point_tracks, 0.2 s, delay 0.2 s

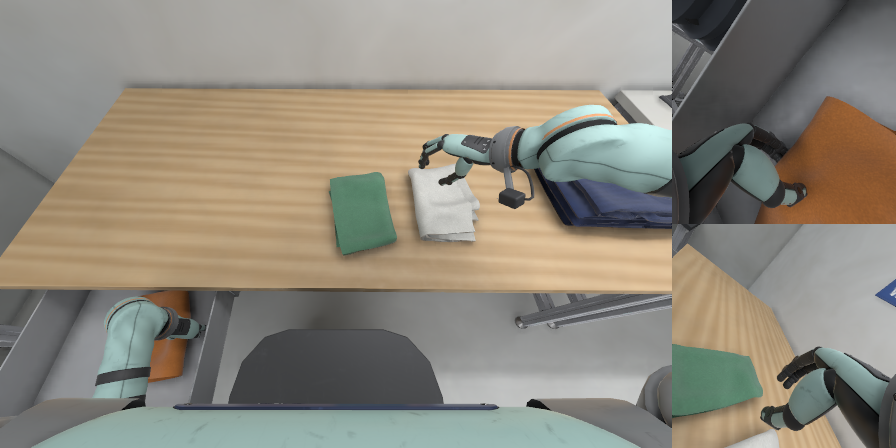R 190 -101 475, -18 33 93, -69 -72 12, 35, tips 13 15 104, 18 63 105, 4 63 105. L -395 275 629, -58 34 74, -81 -25 -53, 36, tips 13 -15 104, 18 -63 105, 4 -63 105. Base. Head 0 53. Camera 1351, 0 -50 -87
0: (477.7, 128.3, 0.364)
1: (443.8, 180.8, 0.472)
2: (422.7, 161.0, 0.479)
3: (0.013, 0.015, 0.104)
4: (0.018, 0.063, 0.105)
5: (0.004, 0.063, 0.105)
10: (187.2, 329.5, 0.541)
11: (168.0, 330.2, 0.615)
12: (192.8, 330.7, 0.644)
13: (0.013, -0.015, 0.104)
14: (0.018, -0.063, 0.105)
15: (0.004, -0.063, 0.105)
base: (0.000, 0.000, 0.000)
head: (0.000, 0.920)

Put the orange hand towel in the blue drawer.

0: (477.6, 128.3, 0.364)
1: (443.7, 180.8, 0.472)
2: (422.7, 161.0, 0.479)
3: (0.013, 0.015, 0.105)
10: (187.6, 329.8, 0.540)
11: (168.3, 330.4, 0.614)
12: (193.1, 330.9, 0.643)
